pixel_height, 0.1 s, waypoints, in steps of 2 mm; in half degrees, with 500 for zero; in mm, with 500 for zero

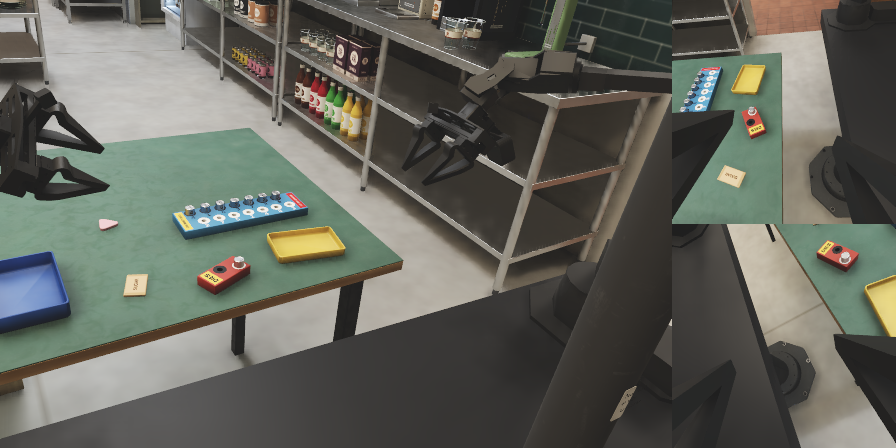R 174 363 811, -58 76 -30, -34 11 93, 66. L -260 318 625, 69 55 47, 37 29 -88, 66. Camera 1422, 6 50 86, 99 -11 0

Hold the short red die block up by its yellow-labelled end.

L106174544501502500500
